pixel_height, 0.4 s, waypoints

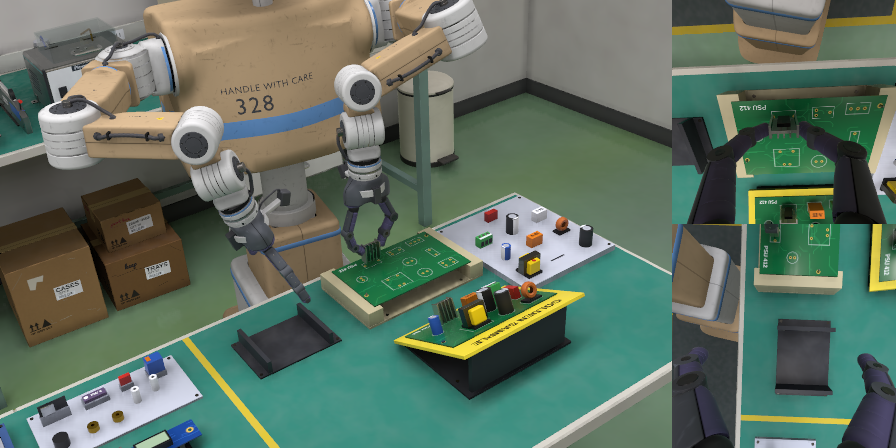R -165 786 1170, 27 94 19, 54 2 -84, 126, tips 0 -91 135, 0 90 136. L -5 819 1301, 0 100 0, 84 0 54, 28, tips 0 23 145, 0 -22 146. Base. Camera 898, -4 51 86, 100 8 0

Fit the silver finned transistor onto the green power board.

R278274112t500500499i500501500 L370246073501500500485t500485494i500523491 B500500500
